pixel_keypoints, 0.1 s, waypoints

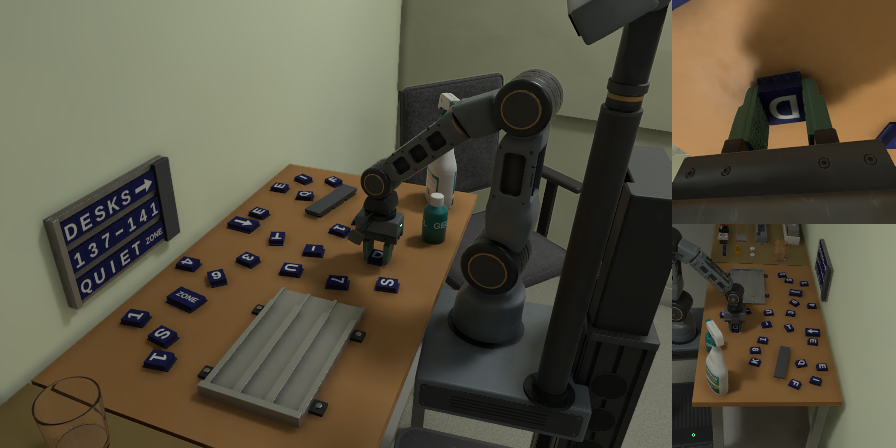R 95 69 1252, -1 87 49, -92 -20 34, 33. Base. Camera 690, 0 -87 -49

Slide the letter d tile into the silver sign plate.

R542460487549534488531528486 B501500500
